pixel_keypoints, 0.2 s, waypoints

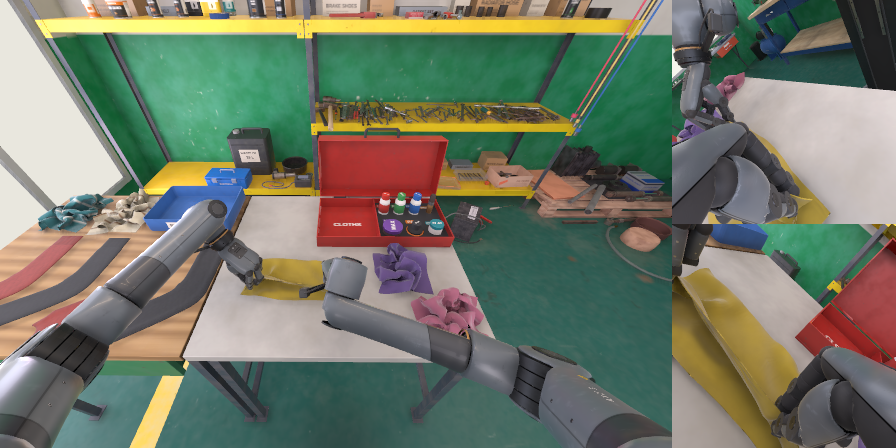R -13 180 704, 0 74 67, -17 -66 73, 0, tips 16 43 124, 24 52 125, 6 49 124, -14 43 57. L -246 169 715, 0 74 67, -93 -25 28, 0, tips 15 -40 124, 24 -52 125, 6 -51 125, -14 -43 56. Base. Head 0 42. Camera 1461, 0 -74 -67

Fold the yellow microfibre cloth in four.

R495556501496602501495593501t507536480i498478490m500484490r500500500 L401547501409587501415590501t508460479i498523489m500518489r500500500 B500500500 E499500
